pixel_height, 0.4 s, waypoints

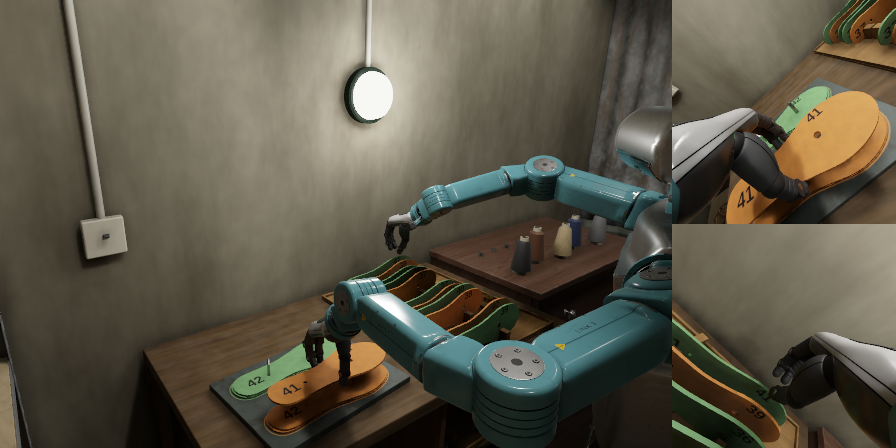R 180 483 1297, -6 98 21, -59 -20 79, 13, tips 15 33 125, 24 60 125, 6 61 125. L -11 535 772, 1 100 2, 63 1 -77, 62, tips 15 -6 124, 23 -86 125, 6 -81 125. Base. Camera 614, 0 30 95, 100 0 0

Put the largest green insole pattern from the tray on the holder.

R395256101499499501487t500508500i500494500m500494500 L328371070502500498485t501483499i499508500m500508499 B500500500
